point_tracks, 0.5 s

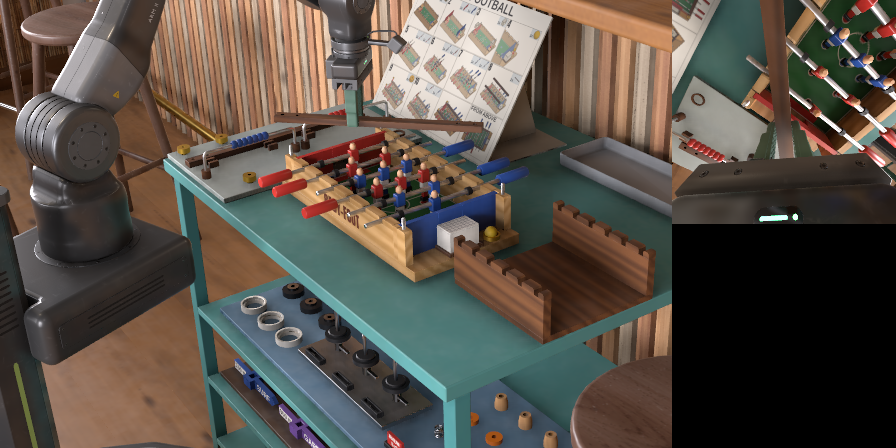R 35 -195 2043, 6 89 46, -27 46 -85, 21. Base. Camera 897, -7 -88 -46
0: (350.6, 53.1, 1.987)
1: (357.0, 111.7, 2.060)
2: (351.3, 120.2, 2.025)
base: (0.000, 0.000, 0.000)

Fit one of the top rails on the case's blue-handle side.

0: (410.9, 61.5, 1.927)
1: (417.6, 124.4, 1.987)
2: (409.0, 127.6, 1.977)
